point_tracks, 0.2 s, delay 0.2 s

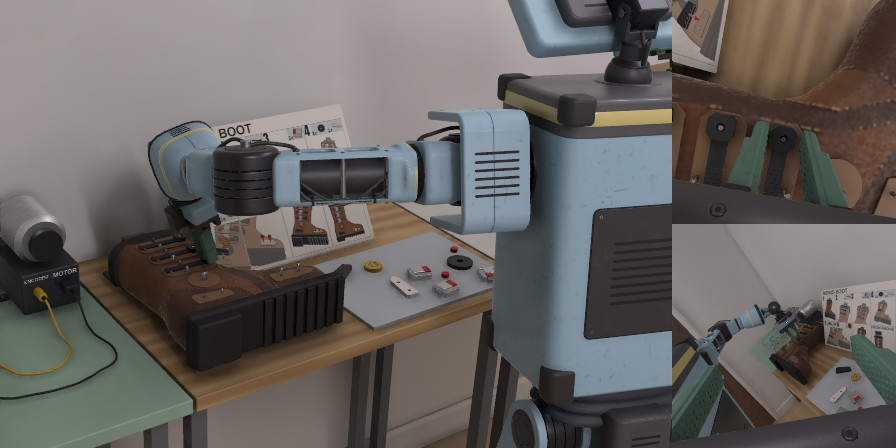R 553 -328 1939, -99 8 -12, -13 -8 99, 110. L -233 50 1874, 20 81 55, 57 36 -74, 27. Base. Camera 978, 5 -91 -42
0: (692.8, 43.1, 1.954)
1: (646.5, 44.0, 1.875)
2: (617.9, 50.0, 2.004)
10: (187.2, 195.7, 1.808)
11: (211.8, 255.9, 1.856)
12: (199.3, 246.0, 1.891)
base: (0.000, 0.000, 0.000)

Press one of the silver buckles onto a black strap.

0: (693.1, 43.0, 1.953)
1: (646.8, 44.0, 1.875)
2: (618.2, 49.9, 2.003)
10: (204.5, 180.6, 1.803)
11: (229.0, 241.3, 1.852)
12: (216.1, 231.7, 1.887)
